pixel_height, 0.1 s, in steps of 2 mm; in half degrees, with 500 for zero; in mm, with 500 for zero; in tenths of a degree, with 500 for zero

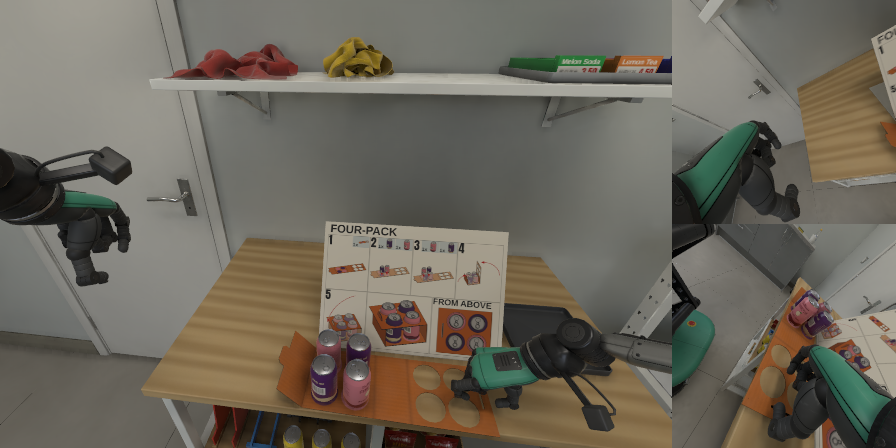R 277 576 317, -1 100 5, -98 -2 20, 28, tips 16 17 107, 16 77 108, 6 44 74, -10 40 66, -21 39 59. L -315 263 336, 0 100 -1, 21 -1 -98, 37, tips 15 -11 112, 15 -82 113, 6 -43 74, -10 -41 66, -21 -39 59. Base. Camera 1467, 0 50 87, 100 0 0

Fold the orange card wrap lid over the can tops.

R489401444495492499499t500500500i500501500m500500500r500500500l499500499 L114264602500500500501t499500499i500500500m500500500r500500500l500500500 B500500500
